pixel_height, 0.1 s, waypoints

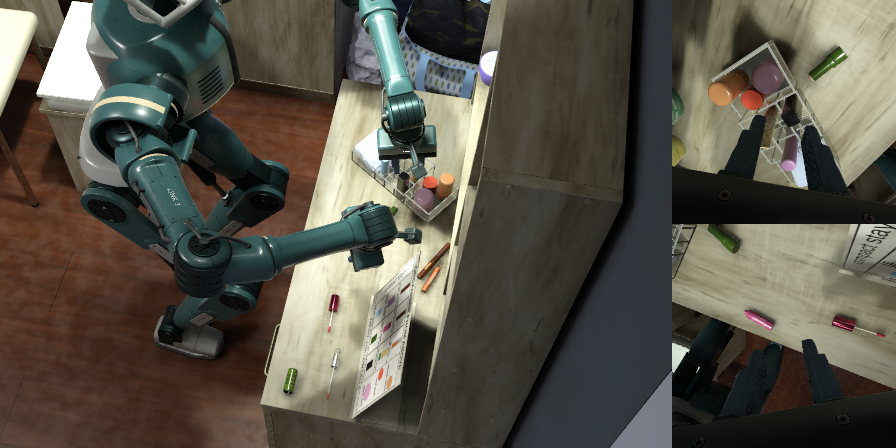R 43 1564 892, -18 92 34, 22 38 -90, 34. L 158 1593 1093, 10 99 11, -99 10 -1, 35. Base. Camera 1722, 1 86 52, 100 -1 0

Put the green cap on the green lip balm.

R336276134463553513500 L401178110490428496500 B500500500
